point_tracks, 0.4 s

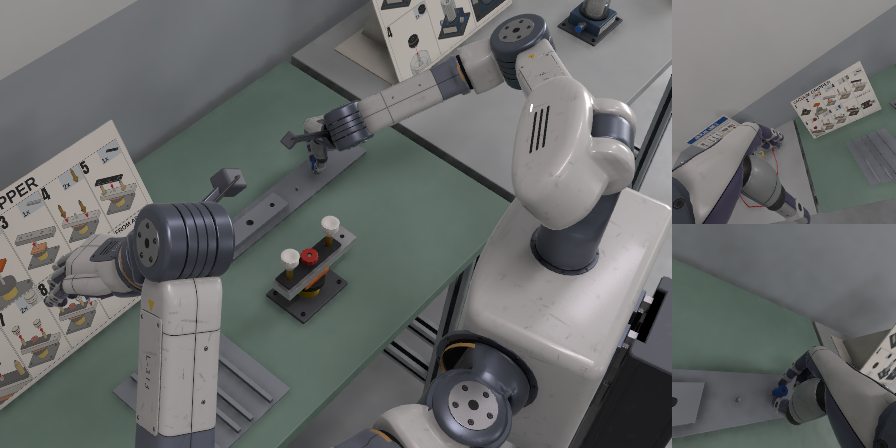R -39 -119 1921, -6 64 77, -33 -74 59, 5, tips 15 32 124, 16 61 126, 7 43 74, -10 40 66, -22 39 59. L -230 88 1068, -6 64 76, 87 41 -27, 96, tips 15 12 123, 21 -106 124, 4 -106 125, -13 -107 122, -28 -104 102. Base. Camera 1435, 6 -64 -76
0: (318.0, 116.6, 1.829)
1: (317.0, 165.7, 1.914)
2: (312.9, 156.7, 1.929)
3: (0.015, 0.032, 0.124)
4: (0.016, 0.061, 0.126)
5: (0.007, 0.043, 0.074)
6: (-0.010, 0.040, 0.066)
7: (-0.022, 0.039, 0.059)
10: (107.9, 233.8, 0.976)
11: (165.2, 328.2, 1.052)
12: (77.6, 281.6, 1.084)
13: (0.015, 0.012, 0.123)
14: (0.021, -0.106, 0.124)
15: (0.004, -0.106, 0.125)
16: (-0.013, -0.107, 0.122)
17: (-0.028, -0.104, 0.102)
base: (0.000, 0.000, 0.000)

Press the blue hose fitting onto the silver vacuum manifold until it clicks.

0: (320.2, 111.0, 1.797)
1: (318.8, 160.3, 1.883)
2: (315.3, 152.9, 1.895)
3: (0.017, 0.051, 0.118)
4: (0.018, 0.043, 0.119)
5: (0.007, 0.043, 0.072)
6: (-0.010, 0.040, 0.063)
7: (-0.021, 0.039, 0.056)
10: (107.8, 233.8, 0.976)
11: (165.1, 328.2, 1.052)
12: (77.5, 281.6, 1.084)
